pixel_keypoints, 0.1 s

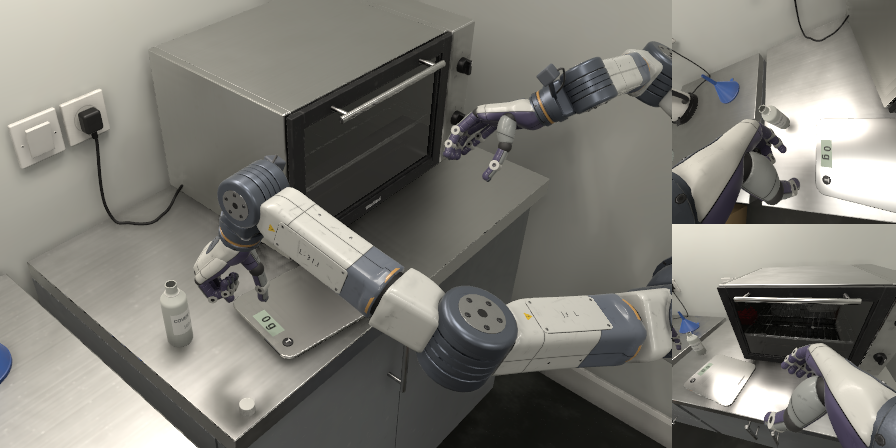R 225 -105 1246, -49 86 16, -66 -49 57, 68, tips 15 5 125, 21 89 126, 4 89 125, -12 89 122, -28 90 109. L -138 106 1114, 31 76 58, 92 -7 -40, 26, tips 15 -18 124, 15 -76 125, 6 -44 74, -10 -40 66, -21 -39 59. Camera 909, 0 -78 -62

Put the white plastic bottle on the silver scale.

R669312500653424499611388501t500500500i500500500m500499500r500500500 L364508484405591497379594491t500500500i500500500m500500501r500500500l500500501
